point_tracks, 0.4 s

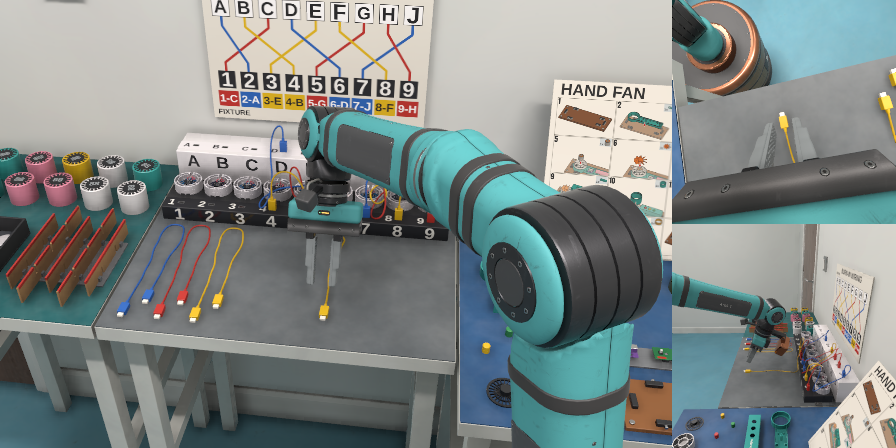R -22 83 1132, -6 98 18, -99 -8 11, 24. Base. Camera 1607, 0 -81 -59
0: (325.7, 200.7, 1.111)
1: (334.8, 277.1, 1.130)
2: (307.3, 274.6, 1.135)
base: (0.000, 0.000, 0.000)

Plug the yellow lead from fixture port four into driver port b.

0: (327.9, 213.0, 1.124)
1: (336.9, 289.0, 1.139)
2: (309.6, 286.5, 1.144)
